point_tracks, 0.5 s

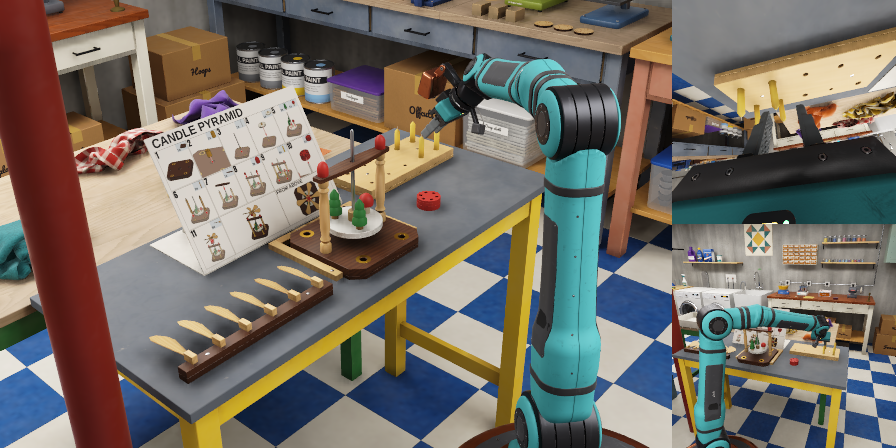R 239 -234 2039, -46 46 76, -68 36 -64, 35. Base. Camera 904, -3 -88 -48
0: (458.7, 101.5, 1.948)
1: (437.4, 125.9, 2.056)
2: (424.1, 132.3, 2.021)
base: (0.000, 0.000, 0.000)

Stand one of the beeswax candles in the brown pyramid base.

0: (462.3, 110.7, 1.971)
1: (439.5, 131.6, 2.081)
2: (426.3, 138.1, 2.046)
